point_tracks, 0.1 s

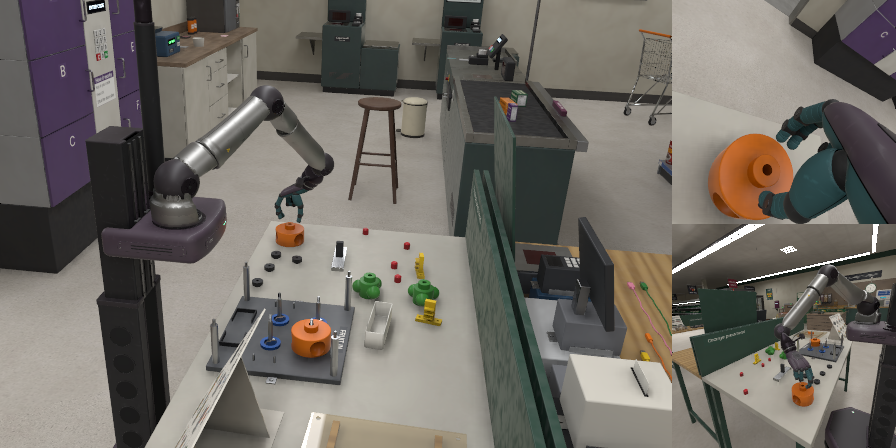R -158 -25 2196, -3 91 40, -89 -21 41, 54, tips 15 12 125, 24 81 125, 7 82 125, -10 40 66, -21 39 60. Base. Camera 964, 4 -91 -40
0: (289.2, 183.0, 2.147)
1: (298.3, 218.0, 2.180)
2: (279.8, 213.5, 2.211)
3: (0.015, 0.012, 0.125)
4: (0.024, 0.081, 0.125)
5: (0.007, 0.082, 0.125)
6: (-0.010, 0.040, 0.066)
7: (-0.021, 0.039, 0.060)
base: (0.000, 0.000, 0.000)

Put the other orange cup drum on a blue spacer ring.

0: (289.3, 187.1, 2.151)
1: (297.1, 221.6, 2.187)
2: (281.0, 217.7, 2.212)
3: (0.015, 0.017, 0.125)
4: (0.024, 0.076, 0.125)
5: (0.007, 0.077, 0.125)
